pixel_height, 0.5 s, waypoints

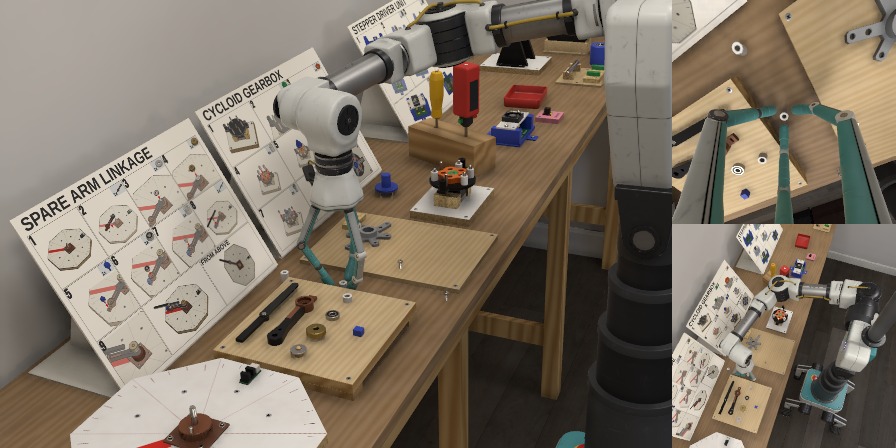R -38 757 1312, 0 100 0, 100 0 6, 28, tips 0 -20 199, 18 10 200, -18 10 200. Camera 770, -3 44 90, 100 6 0

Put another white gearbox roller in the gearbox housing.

R342281010500500500490t500504500i495498500m505497500
